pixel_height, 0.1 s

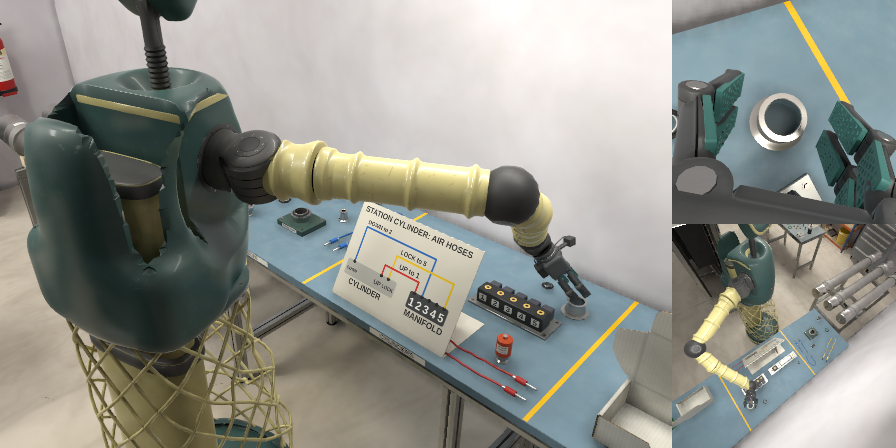R 637 1012 1351, 64 77 1, 3 -1 -100, 78. Base. Camera 1099, -2 50 86, 100 3 0

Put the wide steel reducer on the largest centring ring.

R574287084500500500500 B500500500
